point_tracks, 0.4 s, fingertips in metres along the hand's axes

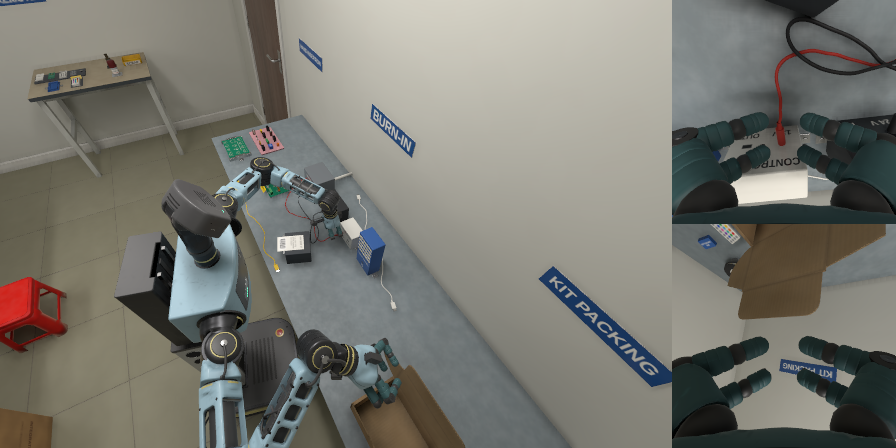R 137 351 688, 80 44 40, 1 -68 73, 25, tips 19 -20 109, 19 20 109, -19 20 109, -19 -20 109. L -15 35 1357, 5 57 82, -35 -76 55, 26, tips 19 21 109, 19 -21 109, -19 -21 109, -19 21 109. Base. Camera 1146, 2 -63 -78
0: (354.3, 362.3, 0.639)
1: (396.0, 386.0, 0.672)
2: (393.3, 365.5, 0.704)
3 thumb: (0.019, -0.020, 0.109)
4 index: (0.019, 0.020, 0.109)
5 middle: (-0.019, 0.020, 0.109)
6 ring: (-0.019, -0.020, 0.109)
10: (329.8, 215.1, 1.258)
11: (329.9, 226.9, 1.369)
12: (333.4, 234.7, 1.344)
13 thumb: (0.019, 0.021, 0.109)
14 index: (0.019, -0.021, 0.109)
15 middle: (-0.019, -0.021, 0.109)
16 ring: (-0.019, 0.021, 0.109)
base: (0.000, 0.000, 0.000)

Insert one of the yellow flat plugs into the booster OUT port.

0: (353.7, 362.4, 0.639)
1: (395.5, 386.2, 0.671)
2: (392.9, 365.5, 0.704)
3 thumb: (0.019, -0.020, 0.108)
6 ring: (-0.019, -0.021, 0.109)
10: (313.1, 210.2, 1.248)
11: (323.7, 211.6, 1.363)
12: (329.4, 218.7, 1.344)
14 index: (0.019, -0.021, 0.110)
